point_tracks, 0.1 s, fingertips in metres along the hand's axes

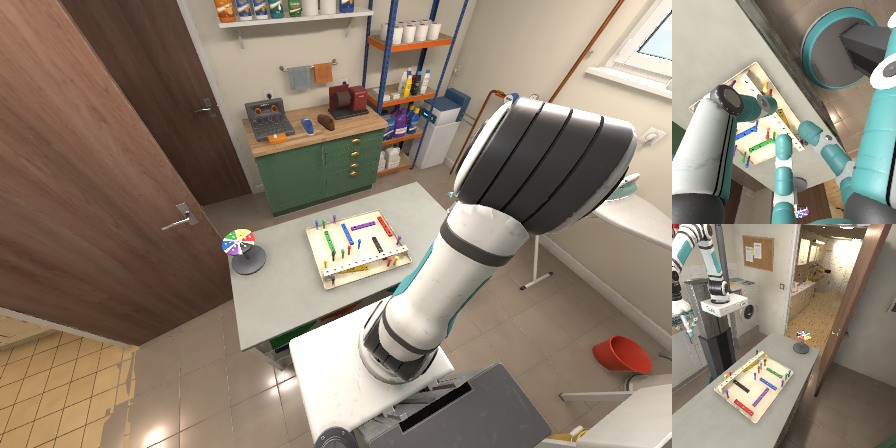R 408 -2 719, 0 63 78, -92 30 -25, 31, tips 0 -24 146, 113 -37 129, 13 19 146, -14 18 146, -113 -37 129. Base. Camera 1009, 0 -63 -78
0: (481.0, 195.3, 0.626)
1: (468.2, 220.1, 0.725)
2: (455.8, 224.8, 0.713)
3 thumb: (0.000, -0.024, 0.146)
4 index: (0.113, -0.037, 0.129)
5 middle: (0.013, 0.019, 0.146)
6 ring: (-0.014, 0.018, 0.146)
7 little: (-0.113, -0.037, 0.129)
base: (0.000, 0.000, 0.000)

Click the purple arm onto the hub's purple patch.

0: (478.9, 198.1, 0.635)
1: (466.9, 222.0, 0.735)
2: (454.0, 227.0, 0.721)
5 middle: (0.015, 0.020, 0.147)
6 ring: (-0.015, 0.020, 0.146)
